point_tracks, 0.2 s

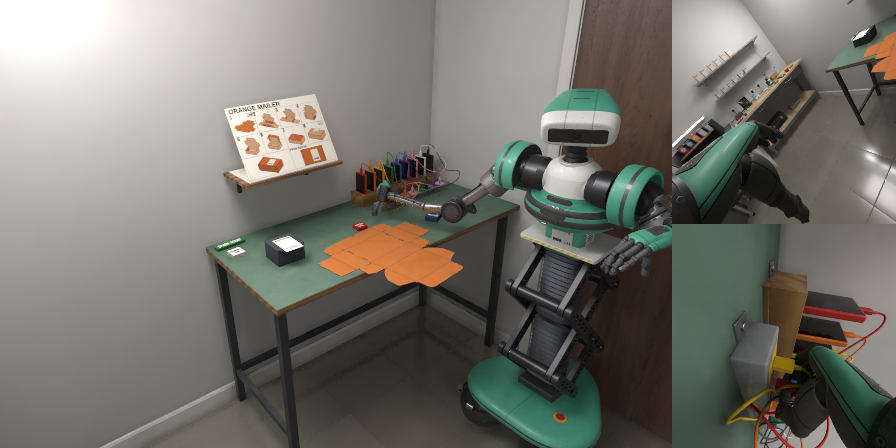R 275 -136 2329, 68 17 72, -59 -46 66, 2, tips 15 35 106, 18 60 108, 7 45 63, -10 43 56, -22 42 51. L 727 114 1200, -23 90 38, 96 15 22, 96, tips 15 12 123, 21 -106 124, 4 -106 125, -13 -107 122, -28 -104 102. Base. Camera 1763, -4 -91 -42
0: (376.3, 189.7, 2.243)
1: (393.1, 196.0, 2.322)
2: (390.0, 194.0, 2.336)
3: (0.015, 0.035, 0.106)
4: (0.018, 0.060, 0.108)
5: (0.007, 0.045, 0.063)
6: (-0.010, 0.043, 0.056)
7: (-0.022, 0.042, 0.051)
10: (648.0, 225.5, 1.155)
11: (644.2, 271.5, 1.213)
12: (605.8, 265.3, 1.187)
13: (0.015, 0.012, 0.123)
14: (0.021, -0.106, 0.124)
15: (0.004, -0.106, 0.125)
16: (-0.013, -0.107, 0.122)
17: (-0.028, -0.104, 0.102)
base: (0.000, 0.000, 0.000)

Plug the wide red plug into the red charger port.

0: (376.1, 190.6, 2.247)
1: (392.9, 197.1, 2.325)
2: (390.2, 195.3, 2.338)
3: (0.020, 0.054, 0.095)
4: (0.023, 0.041, 0.096)
7: (-0.021, 0.042, 0.051)
10: (647.6, 225.3, 1.155)
11: (643.9, 271.3, 1.213)
12: (605.5, 265.1, 1.187)
